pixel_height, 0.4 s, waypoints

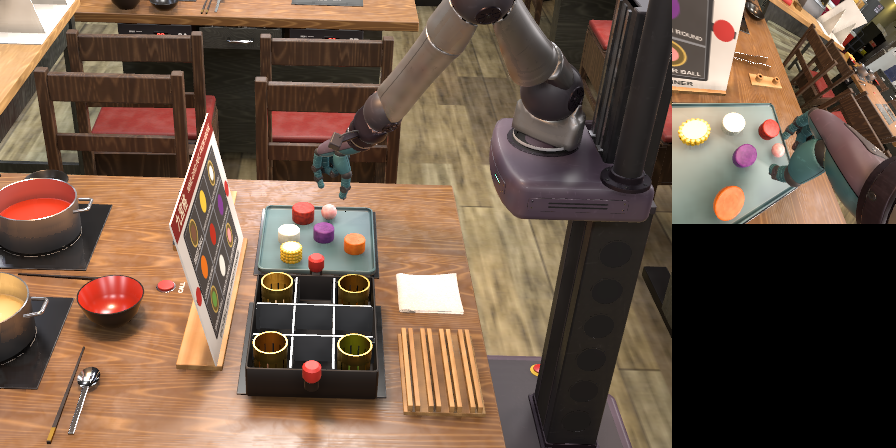R 19 945 1628, 0 100 0, -73 0 68, 28, tips 15 17 125, 15 77 126, 6 43 74, -10 40 66, -21 39 59. Base. Camera 1060, 2 54 84, 100 -3 0

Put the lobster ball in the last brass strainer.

R328190076500505500501t500500500i500500500m500500499r500500500l500500500 B500500500
